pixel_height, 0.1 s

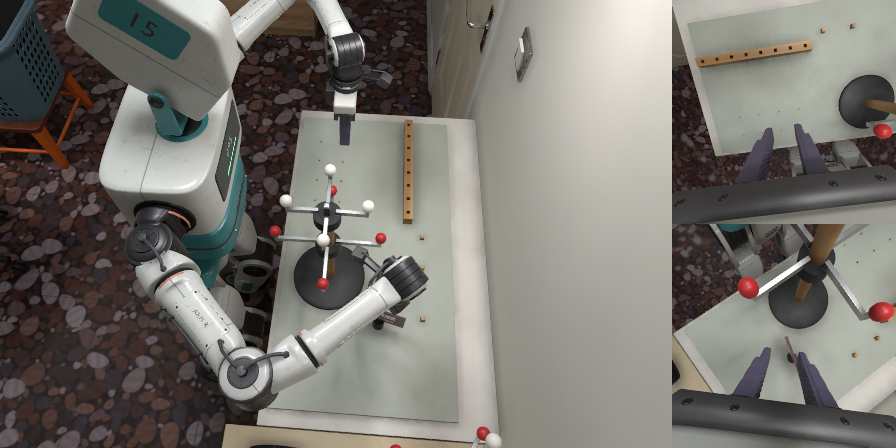R 68 1046 403, -18 96 20, 74 0 67, 45. L 19 986 822, 0 100 0, -7 0 -100, 36. Base. Camera 1235, 0 87 50, 100 0 0

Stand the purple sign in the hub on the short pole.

R375302171489470486500 L344132248 B500500500
